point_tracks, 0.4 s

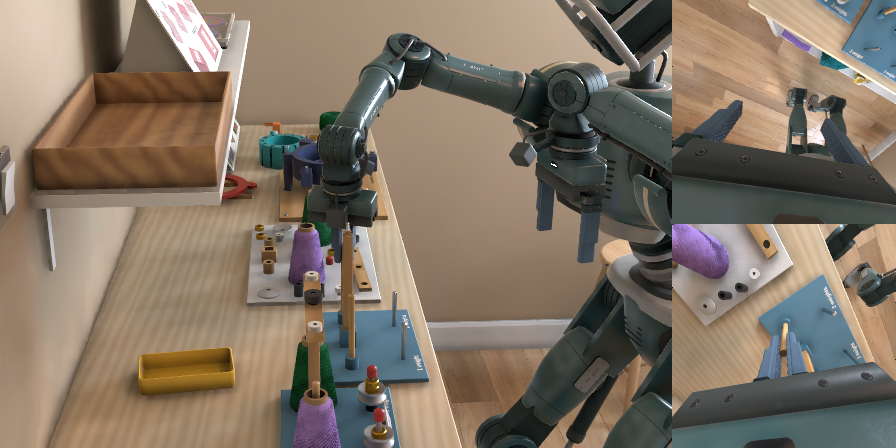R 14 54 1756, 3 87 49, 96 10 -25, 9. L 315 18 1402, 0 93 36, -27 -35 90, 110. Base. Camera 830, 0 -93 -36
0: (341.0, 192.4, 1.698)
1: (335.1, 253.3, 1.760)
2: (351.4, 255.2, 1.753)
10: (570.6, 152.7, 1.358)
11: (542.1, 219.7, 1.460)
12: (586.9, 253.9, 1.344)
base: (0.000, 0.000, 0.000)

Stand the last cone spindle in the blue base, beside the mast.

0: (341.1, 197.8, 1.701)
1: (337.7, 258.7, 1.762)
2: (348.9, 260.0, 1.757)
